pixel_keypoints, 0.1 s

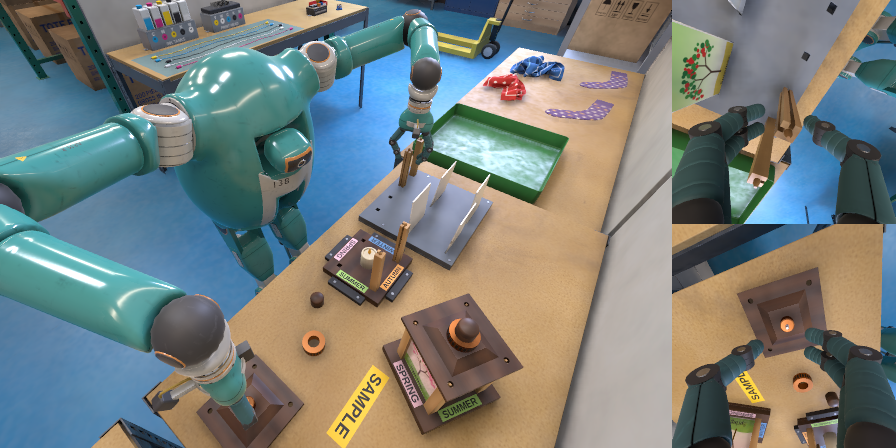R -155 273 509, 1 69 73, -59 -59 56, 45, tips 0 -32 145, 12 31 147, -12 30 146. L 215 -199 930, 0 68 73, -97 -17 16, 43, tips 0 31 146, 12 -29 147, -12 -30 146. Base. Camera 647, 1 -68 -73

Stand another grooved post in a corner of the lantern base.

R383712501413781498394724503t500501500i500500500m500500500 L579341500563396499581400501t500499500i500501500m500500500
